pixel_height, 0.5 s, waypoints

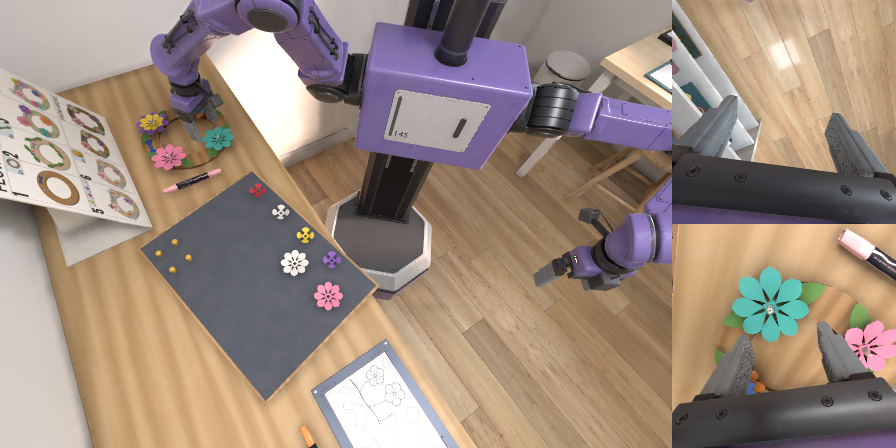R -315 673 653, -1 100 1, -38 1 -92, 68. L 525 649 232, 1 100 0, 100 -1 -6, 94. Base. Camera 739, 5 88 48, 100 -6 0

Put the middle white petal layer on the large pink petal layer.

R232183065500458499500 L563280090500500500500 B500500500
